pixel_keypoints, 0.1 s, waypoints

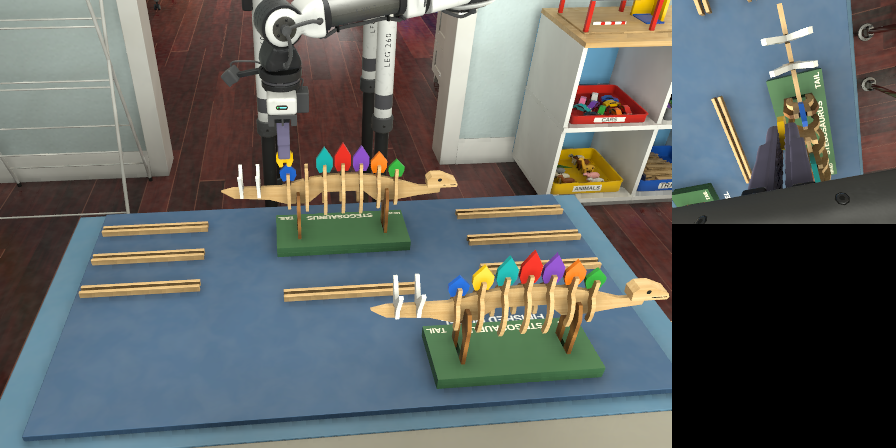R -92 -130 1047, -1 81 58, -9 -58 81, 5. Base. Camera 739, 1 -81 -59

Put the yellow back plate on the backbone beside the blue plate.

R468290523470388524469380520 B500500500
